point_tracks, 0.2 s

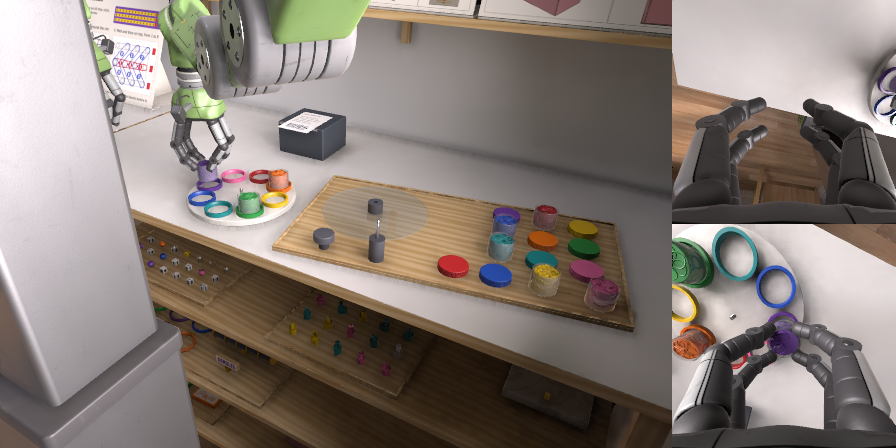R -253 -122 994, -1 86 51, -99 -8 13, 17, tips 19 -16 145, 18 17 146, -18 16 146, -18 -16 146. L -465 -201 988, -1 86 51, 96 16 -25, 40, tips 18 28 147, 18 -28 147, -18 -28 146, -18 28 147. Base. Camera 1277, 1 -86 -52
0: (196.5, 99.6, 0.932)
1: (213.7, 160.8, 0.991)
2: (195.7, 159.5, 0.996)
3: (0.019, -0.016, 0.145)
4: (0.018, 0.017, 0.146)
5: (-0.018, 0.016, 0.146)
6: (-0.018, -0.016, 0.146)
10: (79.3, 55.6, 0.927)
11: (107.8, 120.9, 0.981)
12: (81.7, 117.5, 0.996)
13: (0.018, 0.028, 0.147)
14: (0.018, -0.028, 0.147)
15: (-0.018, -0.028, 0.146)
16: (-0.018, 0.028, 0.147)
base: (0.000, 0.000, 0.000)

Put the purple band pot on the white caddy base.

0: (197.6, 102.6, 0.935)
1: (211.0, 163.2, 0.995)
2: (200.2, 162.3, 0.998)
3: (0.018, -0.009, 0.143)
4: (0.019, 0.004, 0.141)
5: (-0.017, 0.004, 0.141)
6: (-0.017, -0.004, 0.141)
10: (79.3, 55.6, 0.927)
11: (107.8, 121.0, 0.981)
12: (81.6, 117.6, 0.996)
13: (0.018, 0.029, 0.147)
14: (0.018, -0.027, 0.147)
16: (-0.018, 0.029, 0.147)
